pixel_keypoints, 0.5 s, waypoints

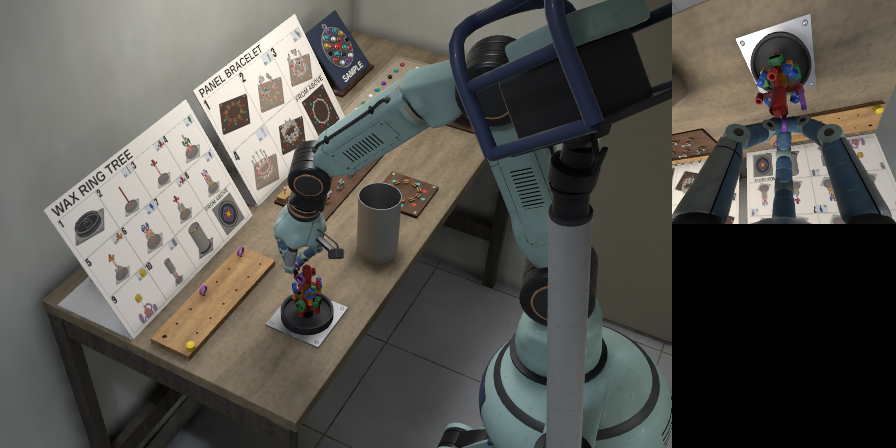R -81 72 1529, -16 64 75, -95 10 -29, 2, tips 0 -8 146, 8 5 146, -8 5 147. Base. Camera 1186, 1 -76 -65

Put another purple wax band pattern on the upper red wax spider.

R459487505462552503446555502t500495500i504502500m496502500
